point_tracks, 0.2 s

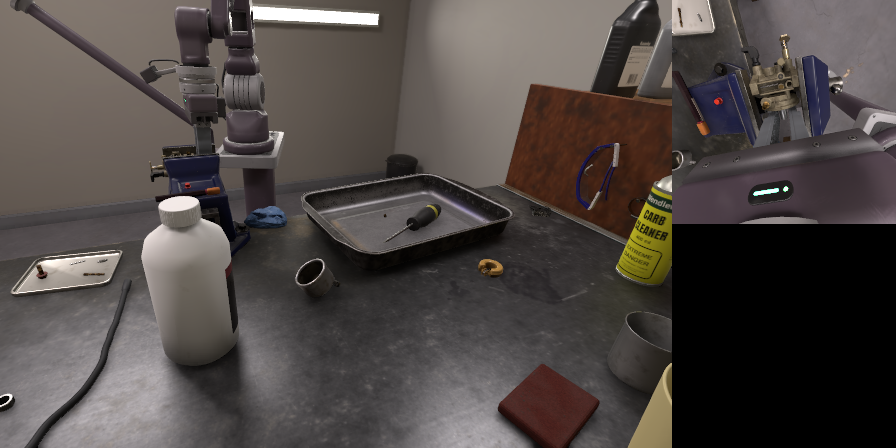R -264 -114 750, -5 91 41, -43 -40 81, 17. Camera 1256, 3 -89 -46
0: (198.8, 104.8, 0.701)
1: (205.9, 169.2, 0.735)
2: (203.3, 164.2, 0.765)

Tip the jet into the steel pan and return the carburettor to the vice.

0: (196.9, 90.1, 0.688)
1: (204.2, 156.2, 0.723)
2: (201.6, 151.6, 0.753)
